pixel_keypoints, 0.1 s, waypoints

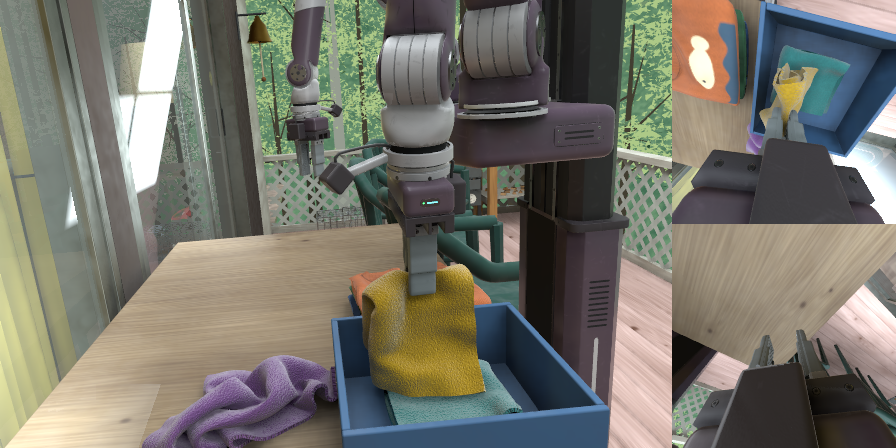R -58 -127 1231, 9 96 25, -75 -10 65, 35. L 93 61 575, 8 92 38, 9 37 -92, 10. Base. Camera 373, -8 -96 -26

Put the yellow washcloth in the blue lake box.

R470343499483419500467418500 L587457469589619485584600478 B500499500
